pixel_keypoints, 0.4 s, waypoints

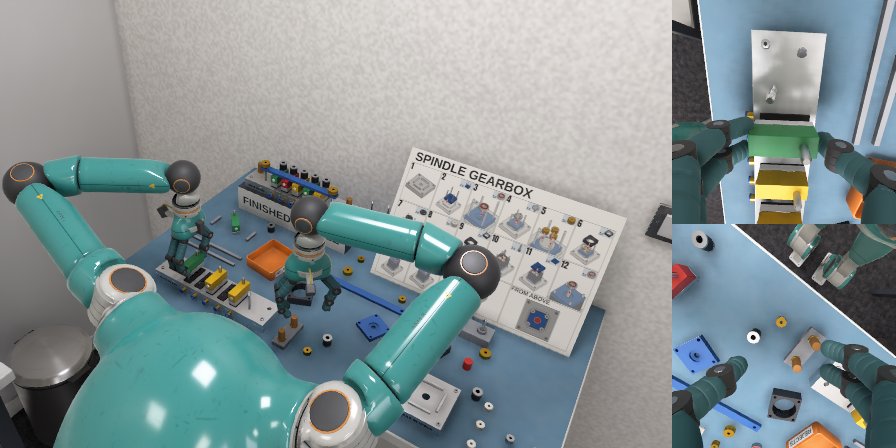R -60 168 1203, -6 78 62, -99 4 -15, 64, tips 0 -41 145, 12 40 147, -12 40 146. L -335 86 1377, -6 79 61, 52 -50 69, 51, tips 0 34 145, 12 -34 146, -12 -34 147. Base. Camera 1014, 7 -78 -62

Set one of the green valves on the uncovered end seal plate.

R472555501492619501448623500t500500500 L352497505365547501348567509t500489498i500509498m500508499 B500500500
